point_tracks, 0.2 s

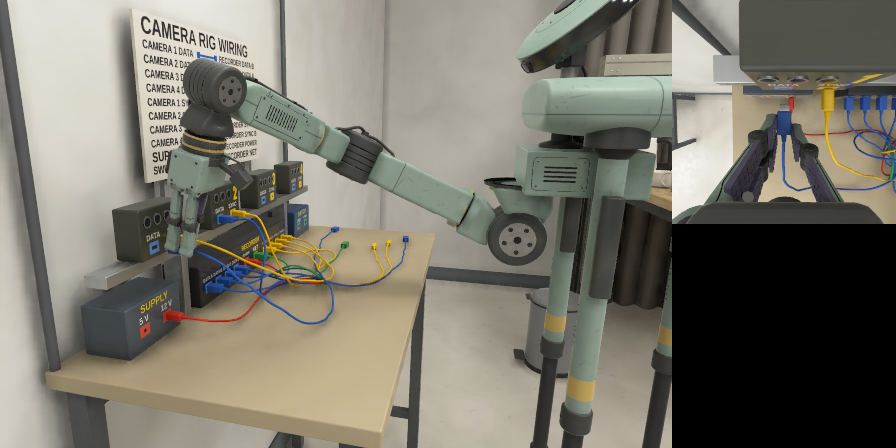R -240 26 758, -27 92 30, 26 -23 94, 17. Base. Camera 381, 0 -97 -23
0: (198.3, 167.6, 0.722)
1: (178.0, 242.1, 0.741)
2: (191.0, 236.2, 0.775)
base: (0.000, 0.000, 0.000)

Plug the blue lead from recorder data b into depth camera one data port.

0: (198.4, 167.5, 0.723)
1: (181.1, 240.6, 0.749)
2: (188.2, 237.3, 0.768)
